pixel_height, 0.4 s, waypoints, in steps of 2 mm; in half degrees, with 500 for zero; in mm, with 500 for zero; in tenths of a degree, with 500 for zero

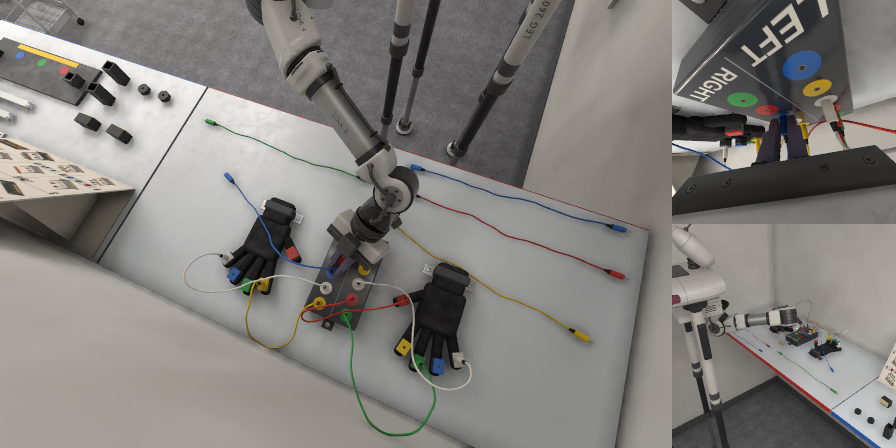R -48 629 94, -51 72 -47, 69 1 -72, 11. Base. Camera 1534, -7 95 29, 100 7 0

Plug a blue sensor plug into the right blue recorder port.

R335268448503500498489 B500500500
